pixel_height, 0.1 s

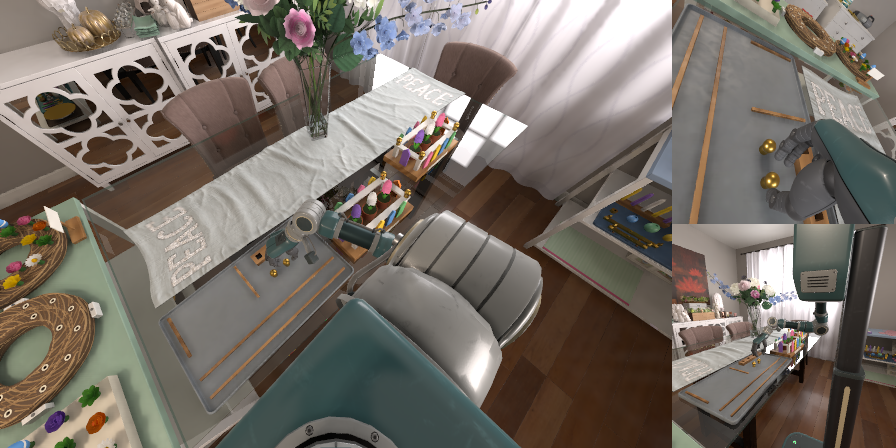R -162 682 257, 1 100 -1, -97 1 -25, 33, tips 15 22 125, 24 71 126, 7 71 126, -10 41 66, -22 39 60. Base. Head -46 60. Camera 755, 0 87 49, 100 0 0

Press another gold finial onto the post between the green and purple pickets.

R283256069500500501501t500500500i500499500m500499500r500500500l501499499 B500500500
